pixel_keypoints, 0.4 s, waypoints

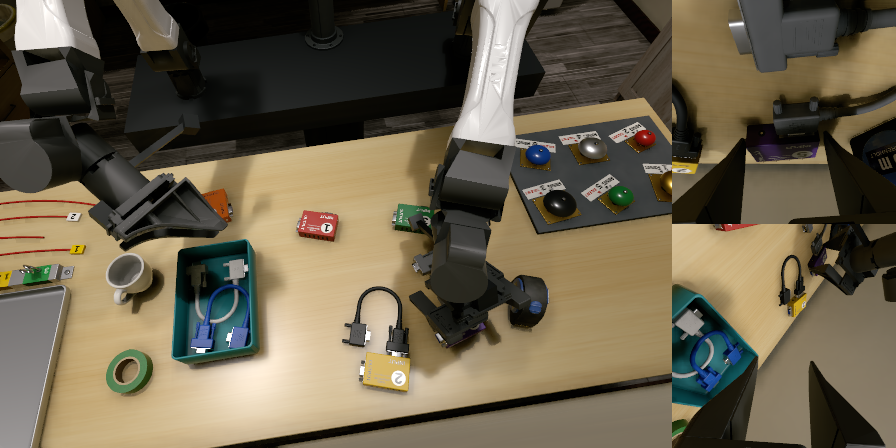R -167 3 516, 68 70 22, 49 -21 -85, 49. L 183 138 583, 28 84 47, 91 -39 15, 75. Camera 609, -6 -48 -87

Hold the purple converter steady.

R322361572395445516386420501 L605538500636616497596647503
